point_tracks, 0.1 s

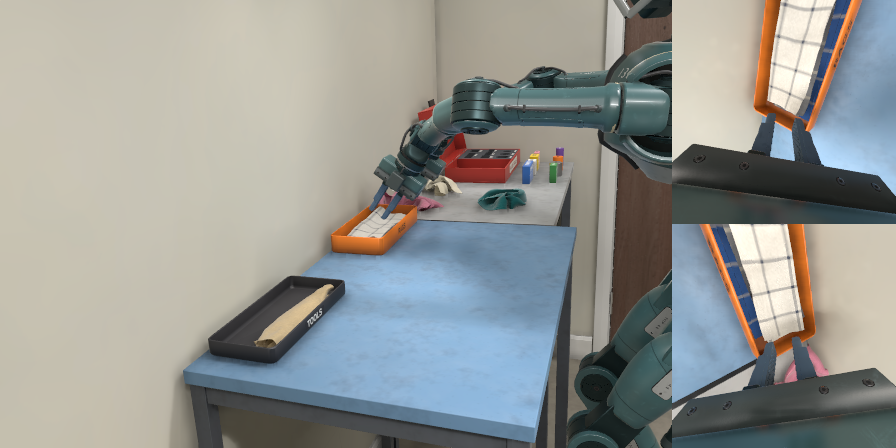R 182 -89 1719, -44 77 46, -81 -56 17, 24. L 104 -34 1521, -46 76 45, 79 59 -18, 24. Base. Camera 499, -7 -96 -28
0: (426.2, 152.5, 1.664)
1: (410.2, 194.1, 1.715)
2: (396.7, 185.0, 1.723)
10: (405.2, 168.0, 1.466)
11: (386.7, 214.2, 1.517)
12: (371.5, 203.2, 1.524)
base: (0.000, 0.000, 0.000)

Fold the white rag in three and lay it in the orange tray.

0: (432.6, 142.0, 1.650)
1: (419.0, 186.1, 1.699)
2: (400.0, 173.4, 1.710)
10: (412.0, 156.8, 1.451)
11: (395.9, 205.9, 1.501)
12: (375.0, 190.9, 1.511)
